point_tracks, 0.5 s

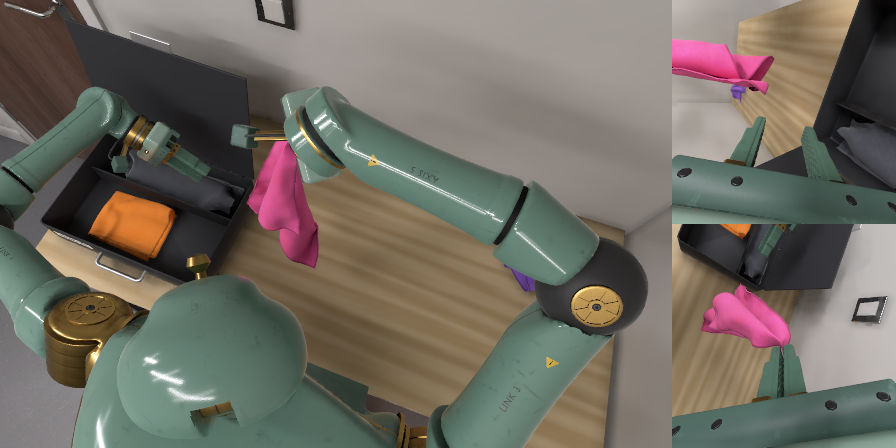R -53 -125 664, -22 -15 96, -24 -95 -20, 3. L -286 -108 942, 75 52 40, -54 15 83, 44. Base. Camera 1838, 2 -41 -91
0: (313.0, 135.0, 0.548)
1: (300.9, 145.8, 0.666)
2: (296.9, 130.5, 0.661)
10: (145.9, 137.3, 0.894)
11: (194.3, 175.1, 0.969)
12: (203.3, 167.6, 0.916)
base: (0.000, 0.000, 0.000)

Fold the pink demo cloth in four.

0: (313.9, 135.3, 0.548)
1: (301.5, 146.3, 0.666)
2: (297.2, 129.9, 0.661)
10: (146.0, 137.3, 0.894)
11: (194.4, 175.1, 0.969)
12: (203.4, 167.6, 0.916)
base: (0.000, 0.000, 0.001)
